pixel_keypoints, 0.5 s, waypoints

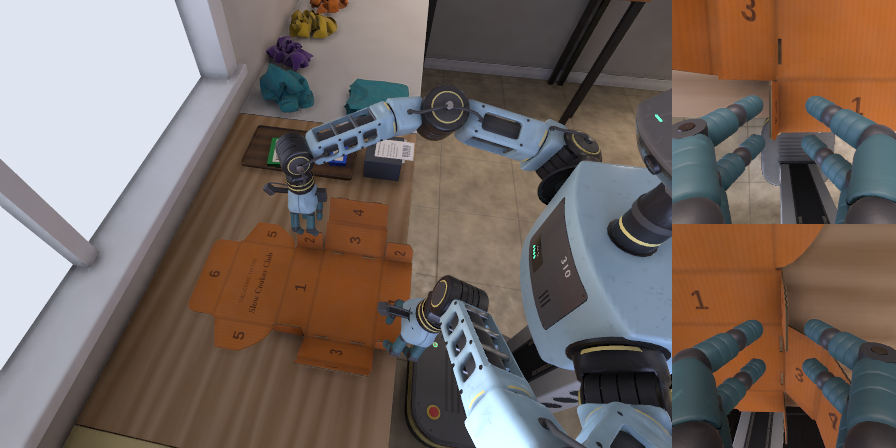R -64 -3 896, 8 61 79, 17 -79 59, 31, tips 19 -24 131, 19 23 131, -19 24 131, -19 -24 131. L 126 226 747, -29 47 83, 18 -83 53, 32, tips 19 24 131, 19 -24 131, -19 -24 131, -19 23 131. Base. Camera 846, -1 -57 -82

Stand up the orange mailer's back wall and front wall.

R467464544472524538476497541t500500500i500501500m500500500r500500501 L586653546560655539558691541t500500500i500500500m500500500r500500500 B500500500
